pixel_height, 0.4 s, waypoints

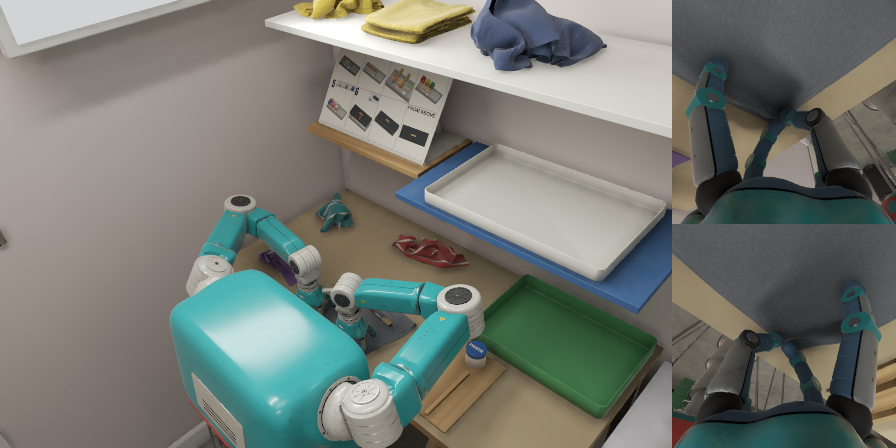R -50 1143 984, 0 100 -1, 68 0 -73, 0, tips 0 -6 121, 76 0 122, 0 5 119, -75 0 122. L -160 1142 1107, 0 100 0, 68 0 -73, 0, tips 0 4 121, 76 0 122, 0 -8 119, -83 0 119. Base. Camera 1153, -5 59 80, 100 8 0

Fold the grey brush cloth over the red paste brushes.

R353346019499500500500t500512493i499500500m500484490r500500500 L313314021500500501500t500488492i501500500m500516490r499500500
